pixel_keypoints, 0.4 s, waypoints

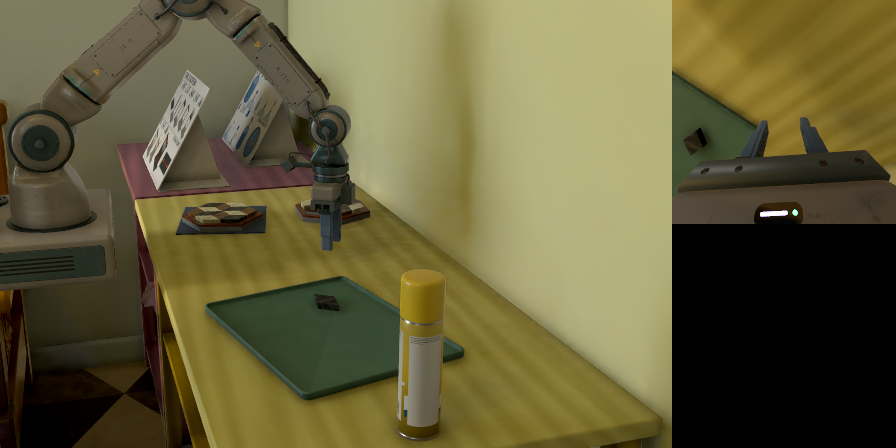R -9 30 1669, 1 95 30, 28 -29 91, 45. Base. Camera 592, 0 -95 -30

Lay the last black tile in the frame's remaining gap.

R490476401484582401495563405 B500500500
